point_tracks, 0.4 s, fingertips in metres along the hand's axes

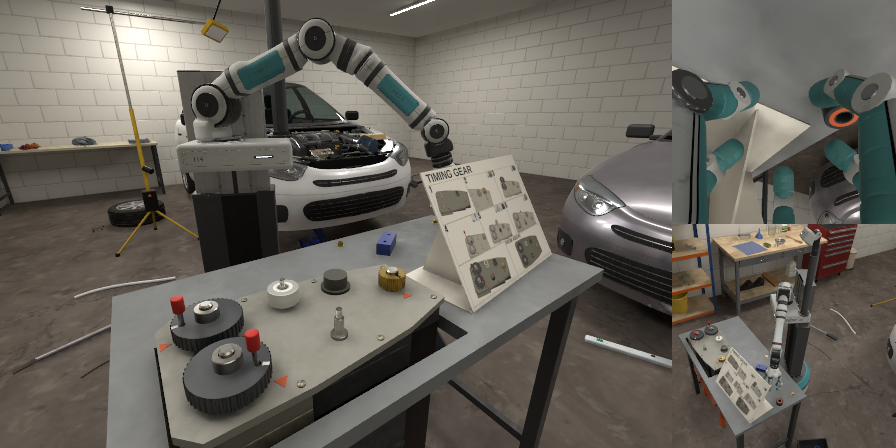R 366 -40 984, 33 91 27, 89 -39 23, 68, tips 0 -42 146, 40 -13 147, 25 34 146, -25 34 146, -40 -13 147. Base. Camera 385, -2 -94 -33
0: (444.5, 173.2, 0.952)
1: (442.1, 215.6, 0.973)
2: (465.1, 204.7, 0.994)
3 thumb: (0.000, -0.042, 0.146)
4 index: (0.040, -0.013, 0.147)
5 middle: (0.025, 0.034, 0.146)
6 ring: (-0.025, 0.034, 0.146)
7 little: (-0.040, -0.013, 0.147)
base: (0.000, 0.000, 0.000)

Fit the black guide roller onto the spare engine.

0: (459.2, 175.2, 1.007)
1: (456.6, 215.4, 1.027)
2: (475.6, 204.9, 1.058)
5 middle: (0.025, 0.035, 0.146)
6 ring: (-0.025, 0.035, 0.146)
7 little: (-0.041, -0.013, 0.146)
